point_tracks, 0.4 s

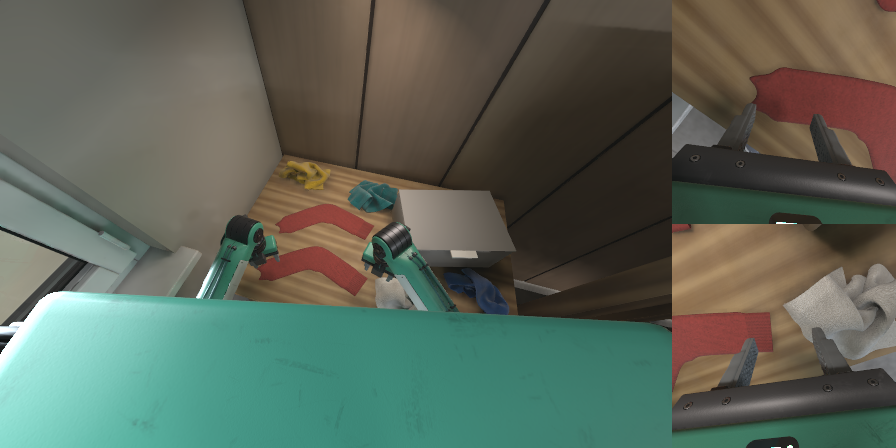R 133 151 705, 1 53 85, 87 42 -27, 63. L -237 127 763, 0 52 85, 95 -27 16, 63. Base. Head 3 58. Camera 1592, 0 -53 -85
0: (383.8, 255.4, 0.604)
1: (365.2, 264.9, 0.716)
2: (389.5, 277.4, 0.694)
10: (254.6, 244.8, 0.661)
11: (277.6, 256.8, 0.770)
12: (253.1, 264.0, 0.756)
base: (0.000, 0.000, 0.000)
head: (0.052, 1.012)

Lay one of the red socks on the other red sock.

0: (360.1, 259.0, 0.634)
1: (347.8, 267.3, 0.747)
2: (366.3, 279.9, 0.724)
10: (255.3, 247.3, 0.674)
11: (276.4, 259.2, 0.782)
12: (255.4, 265.4, 0.770)
head: (0.050, 1.012)
